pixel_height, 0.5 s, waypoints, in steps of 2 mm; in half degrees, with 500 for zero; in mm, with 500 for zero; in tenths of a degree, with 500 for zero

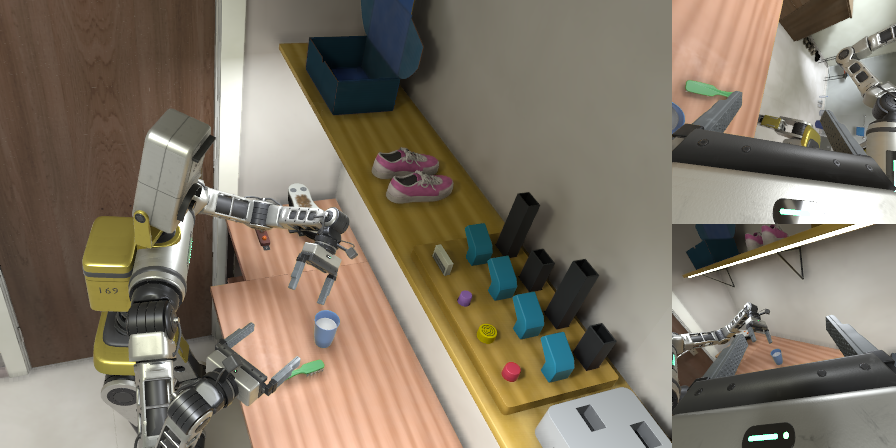R 12 1015 761, 62 7 78, 79 -2 -62, 110. L 98 1253 1122, -27 56 -79, -69 -68 -24, 110. Base. Camera 2315, 9 66 74, 99 -14 0

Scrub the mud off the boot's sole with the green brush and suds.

R270345650500500500500 L290335472577463527500
